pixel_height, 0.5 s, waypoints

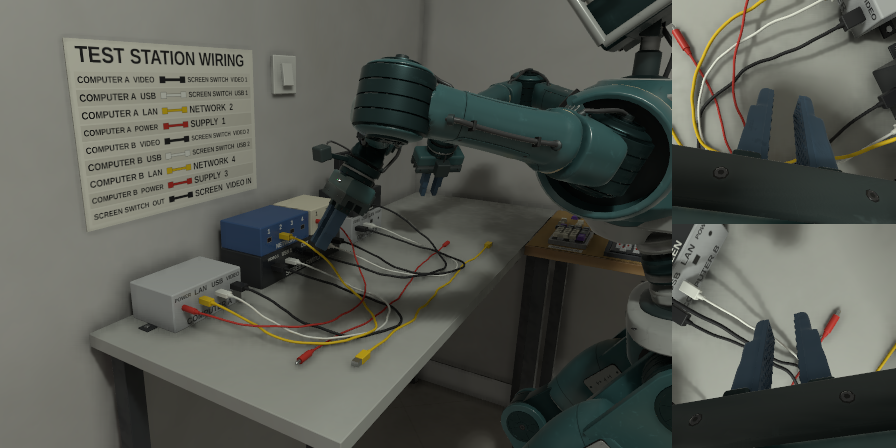R 232 271 1269, -9 87 48, 98 0 19, 19. L -24 276 869, -48 87 -15, -30 0 96, 19. Base. Camera 420, 0 27 96, 100 -1 0

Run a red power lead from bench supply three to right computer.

R445204111501546500500 L318265135499449500500 B500500500
